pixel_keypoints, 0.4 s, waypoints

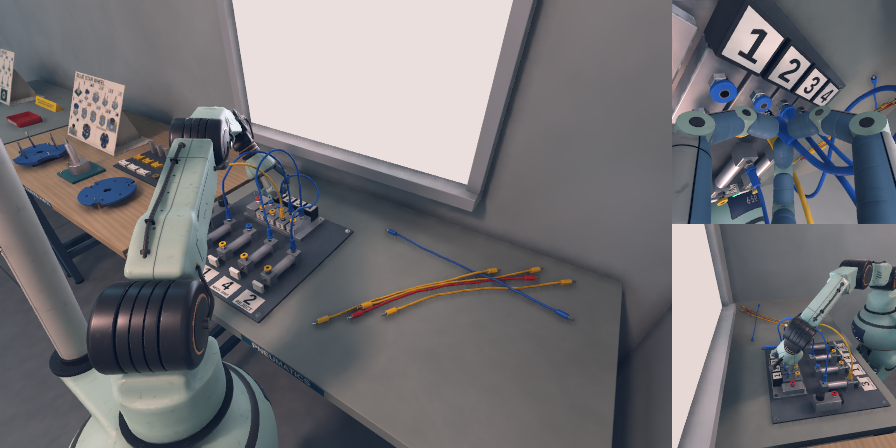R -171 -85 1106, 53 79 30, 74 -26 -62, 11, tips 0 -14 131, 11 6 131, -13 7 131. Base. Camera 693, -1 -80 -60

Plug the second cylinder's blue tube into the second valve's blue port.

R422410503442460500447457506t500501500i486498491m514497491 B500500500
